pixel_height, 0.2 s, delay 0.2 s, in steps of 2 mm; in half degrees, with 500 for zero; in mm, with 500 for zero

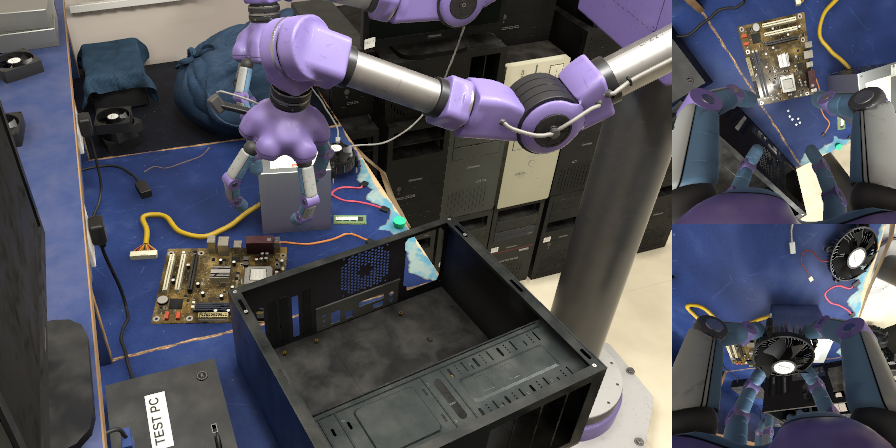R -124 709 1219, 5 96 -27, 78 -20 -59, 82, tips 0 -51 178, 49 0 178, 1 51 178, -51 0 178. L -96 683 930, -16 98 11, -56 -18 81, 108, tips 0 64 179, 64 0 179, 0 -64 179, -64 0 179. Camera 1681, 0 63 78, 100 0 0

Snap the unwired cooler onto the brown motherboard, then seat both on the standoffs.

R282123488500469500485t500523492i469499488m499468488r532500488 L276187504499502498501t500500500i500500500m500500500r500500500
